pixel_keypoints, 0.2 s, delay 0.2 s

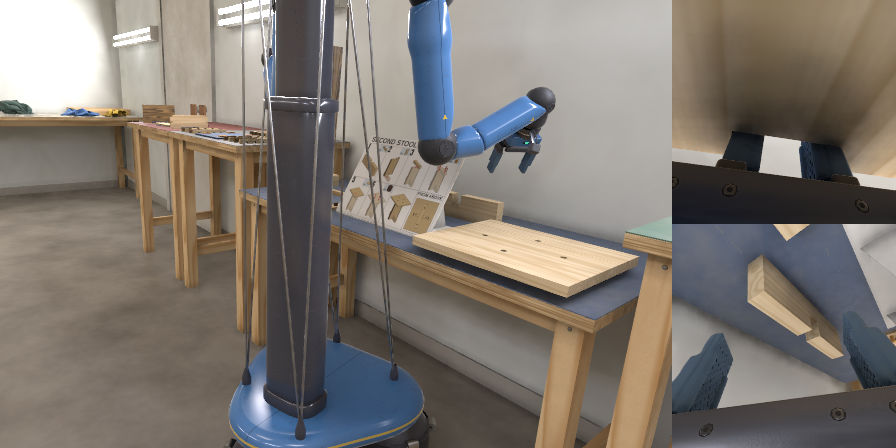R 510 -169 1426, -14 70 70, -98 2 -21, 94. L -29 -644 1765, 88 -29 37, -44 -25 86, 31. Base. Camera 1089, 4 -97 -26

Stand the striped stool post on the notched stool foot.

R686364498686415498652414498 L484246533511240526517238517
